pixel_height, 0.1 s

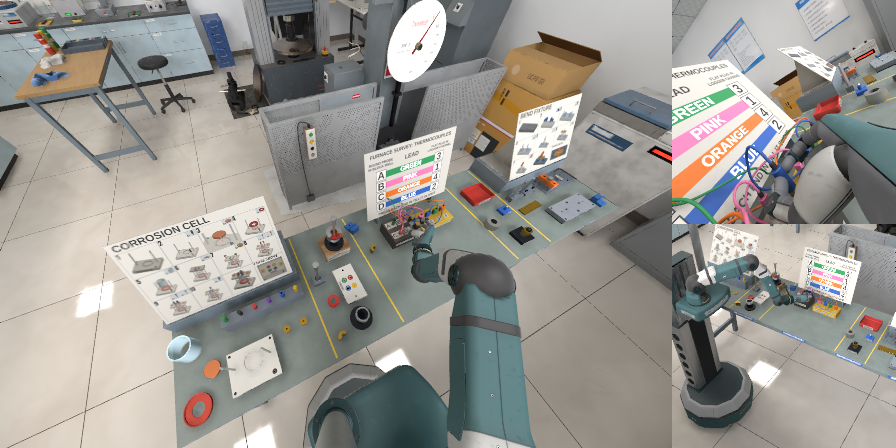R 311 737 534, -40 25 88, 90 -6 43, 2, tips 18 34 106, 19 56 108, 7 45 62. Base. Head 65 55. Camera 848, 0 82 57, 100 0 0

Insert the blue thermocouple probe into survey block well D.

R411220110502501502498t501505497i501495497m500500500
